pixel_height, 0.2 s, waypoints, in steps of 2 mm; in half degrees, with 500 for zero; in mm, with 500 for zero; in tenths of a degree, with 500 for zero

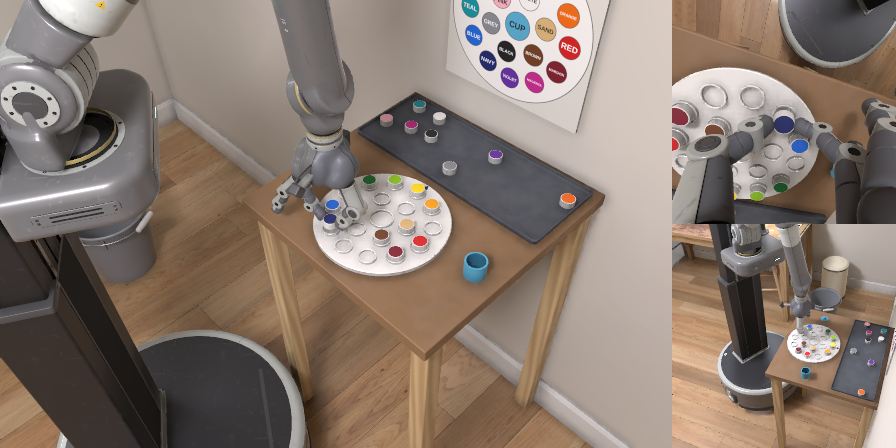R -65 837 825, -2 100 1, -83 -2 55, 22, tips 0 -24 175, 30 99 175, 0 22 177, -30 95 176. Base. Camera 1687, -5 72 69, 100 7 0

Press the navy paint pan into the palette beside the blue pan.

R330218420500500500484t500524490i500500499m500466484r500501499 B500500500
